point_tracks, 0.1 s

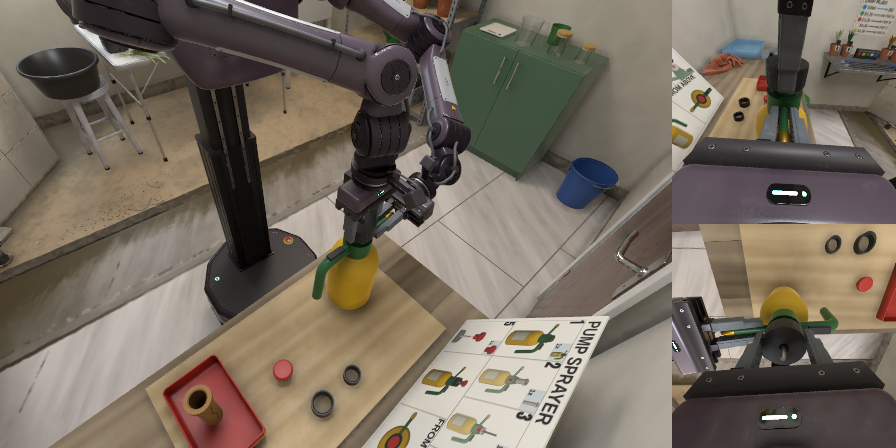R 48 5 625, -7 65 76, -70 51 -50, 57. L 79 9 682, -74 62 -25, -66 -60 46, 16. Base. Camera 729, 7 -65 -76
0: (369.9, 177.8, 0.534)
1: (373.4, 215.3, 0.644)
2: (346.7, 236.3, 0.606)
10: (413.1, 192.6, 0.712)
11: (367.3, 222.1, 0.690)
12: (379.5, 232.6, 0.674)
base: (0.000, 0.000, 0.000)

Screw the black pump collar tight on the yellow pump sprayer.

0: (369.1, 178.2, 0.537)
1: (375.9, 222.6, 0.636)
2: (343.4, 229.5, 0.619)
10: (413.0, 192.7, 0.712)
11: (369.8, 224.4, 0.686)
12: (376.6, 230.3, 0.677)
